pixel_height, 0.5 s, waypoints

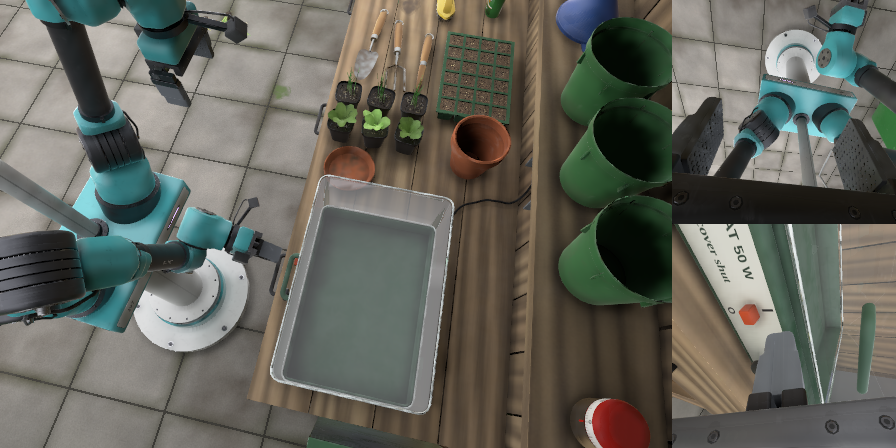R -148 955 298, 89 39 -24, 36 -92 -14, 0. L -239 528 475, 0 100 0, -25 0 -97, 94. Camera 1065, 0 93 37, 100 0 0

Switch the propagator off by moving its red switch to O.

R282254086494491496501 L189072536
